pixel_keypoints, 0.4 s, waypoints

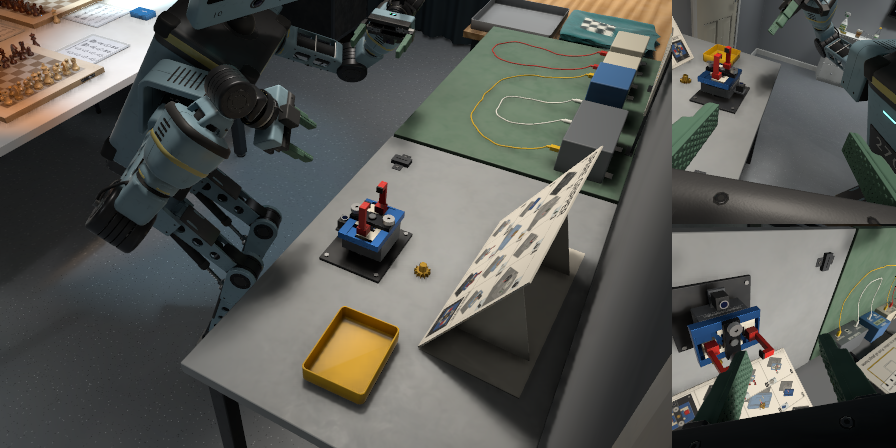R -56 -162 1122, 58 28 76, 8 -95 29, 60. L 100 -439 1428, -44 73 -52, -90 -32 30, 110. Base. Camera 870, 0 -75 -66

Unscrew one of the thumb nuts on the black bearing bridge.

R466330506482407513501379499 L557195500 B500500500
